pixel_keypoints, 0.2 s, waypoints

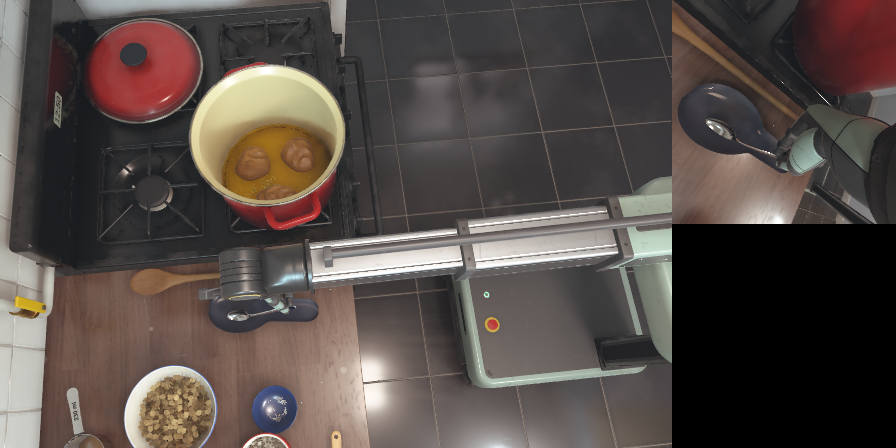R -98 154 1003, 23 74 63, 9 -66 75, 0, tips 14 40 124, 24 50 126, 7 52 125, -11 43 56. Camera 1059, 1 -29 -96

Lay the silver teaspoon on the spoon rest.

R430556512448625514450612513t503517494i498491496m499493496r500500500
